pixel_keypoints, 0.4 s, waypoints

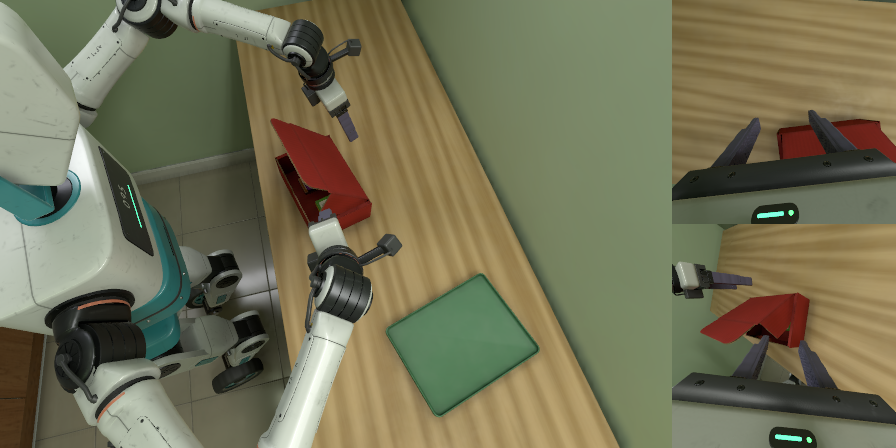R -8 11 701, -7 -30 95, 35 88 31, 56. L 17 -253 876, 29 28 91, 46 80 -39, 90. Base. Camera 1685, -3 -42 -91

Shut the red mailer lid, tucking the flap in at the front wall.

R516547536490458475500529535 L518359497535426499514378499 B500500500
